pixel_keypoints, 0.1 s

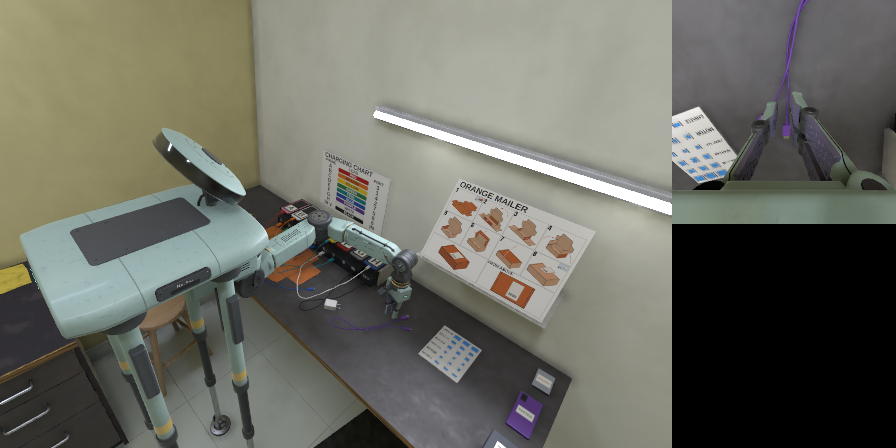R 217 334 1306, -8 84 54, -43 -52 74, 16. Base. Camera 1808, 8 -83 -55

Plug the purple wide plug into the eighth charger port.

R561599511
